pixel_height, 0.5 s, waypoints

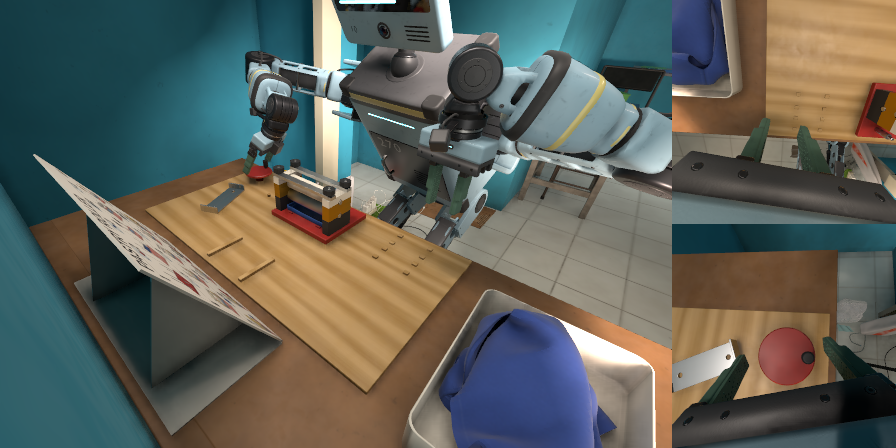R -239 403 944, -46 86 21, 42 0 91, 104. L 195 274 489, 0 100 0, -64 0 77, 39. Base. Camera 470, 1 55 83, 100 -2 0

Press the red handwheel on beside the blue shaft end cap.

R258171037500499500500 L442201195500502500500 B500500500
